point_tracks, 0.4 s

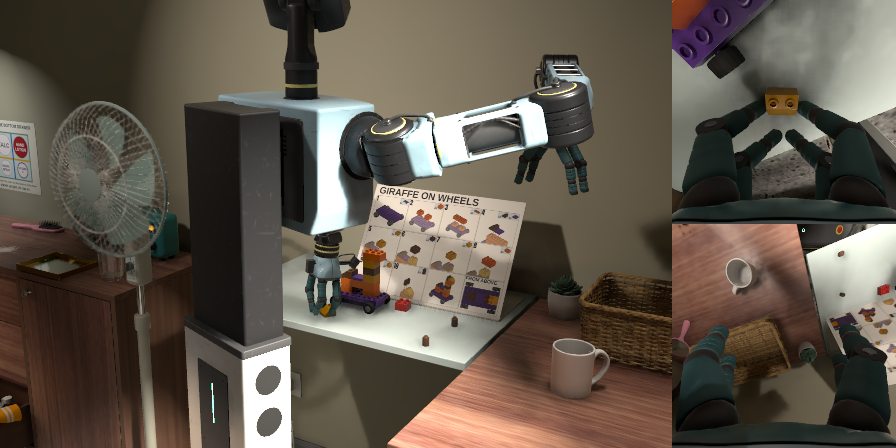R 436 -86 1600, 0 97 26, -64 -20 75, 112, tips 19 -66 131, 19 66 131, -19 66 131, -19 -66 131. L -36 204 1926, -10 97 22, 43 24 -87, 30, tips 19 21 131, 19 -26 131, -19 -9 131, -19 9 131. Base. Camera 721, 0 -97 -26
0: (554.1, 121.8, 1.569)
1: (577.8, 186.2, 1.551)
2: (523.4, 175.8, 1.649)
3: (0.019, -0.066, 0.131)
4: (0.019, 0.066, 0.131)
5: (-0.019, 0.066, 0.131)
6: (-0.019, -0.066, 0.131)
10: (324.8, 259.5, 1.900)
11: (324.5, 310.0, 1.905)
12: (316.1, 303.2, 1.948)
13: (0.019, 0.021, 0.131)
14: (0.019, -0.026, 0.131)
15: (-0.019, -0.009, 0.131)
16: (-0.019, 0.009, 0.131)
base: (0.000, 0.000, 0.000)

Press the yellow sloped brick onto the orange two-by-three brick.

0: (554.1, 121.8, 1.569)
1: (577.9, 186.2, 1.551)
2: (523.4, 175.8, 1.649)
10: (325.0, 258.1, 1.899)
11: (323.0, 307.3, 1.912)
12: (317.9, 303.2, 1.938)
13: (0.019, -0.004, 0.120)
14: (0.019, 0.012, 0.113)
15: (-0.019, 0.024, 0.108)
16: (-0.019, -0.024, 0.108)
